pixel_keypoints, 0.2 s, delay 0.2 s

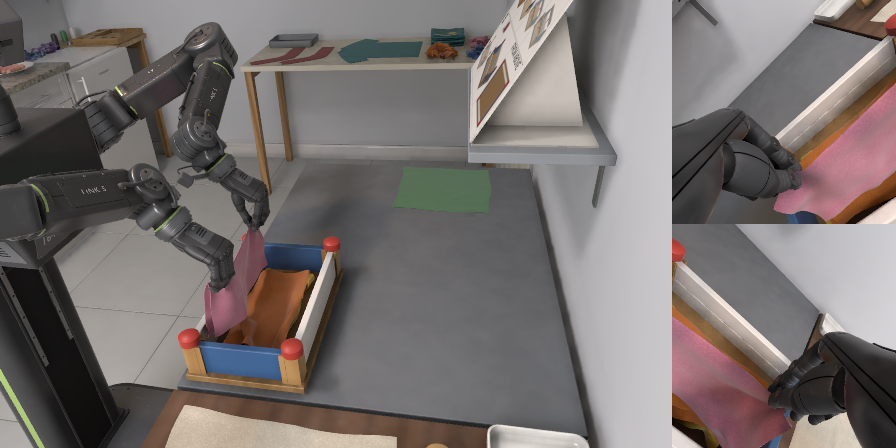R -197 95 911, 7 85 52, 98 3 -19, 0, tips 13 38 105, 18 46 107, 2 40 105, -11 38 103, -23 40 91. L -164 2 1062, 7 85 52, -98 -5 21, 0, tips 13 -34 105, 19 -42 106, 3 -41 106, -10 -38 103, -24 -40 91. Base. Camera 713, -7 -85 -52

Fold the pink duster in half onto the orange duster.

R376492497384582497395582498t504529483i498477490m502493495r500501500l500500500 L409420500t504468483i496519491m501511494r500500500l500500500
